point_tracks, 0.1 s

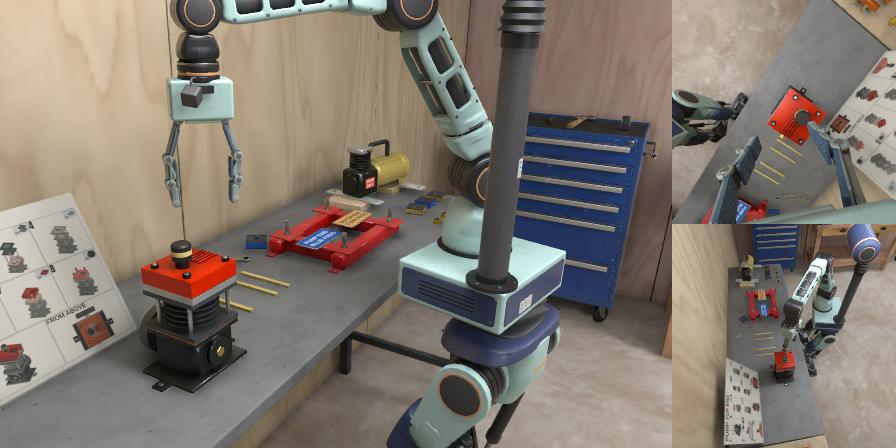R -215 -52 954, -3 94 34, -94 9 -33, 80. Base. Camera 605, 2 -94 -34
0: (200.0, 117.9, 0.913)
1: (234.4, 188.9, 0.971)
2: (172.3, 193.6, 0.938)
base: (0.000, 0.000, 0.000)

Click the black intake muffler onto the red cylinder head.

done
